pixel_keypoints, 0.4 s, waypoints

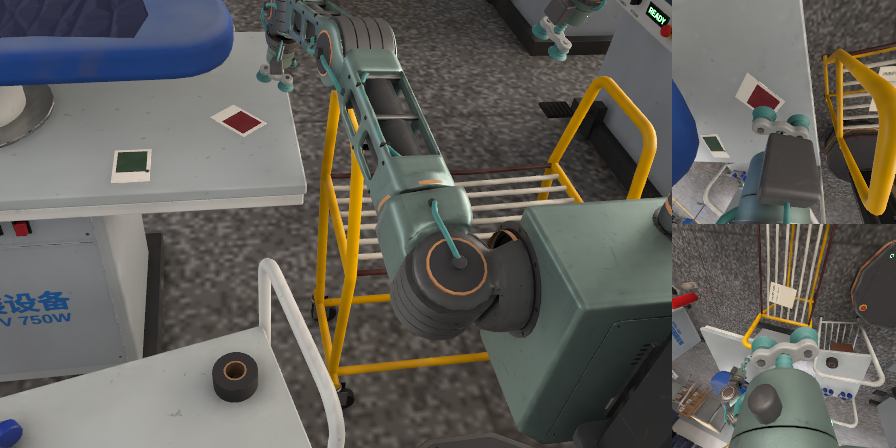R 349 -296 1058, -26 49 84, 44 83 -34, 40. L -125 -291 1320, -21 52 83, 91 41 -2, 40. Camera 1551, 7 -72 -69

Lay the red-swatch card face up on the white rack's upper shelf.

R753145500 L412276536420344535391333529
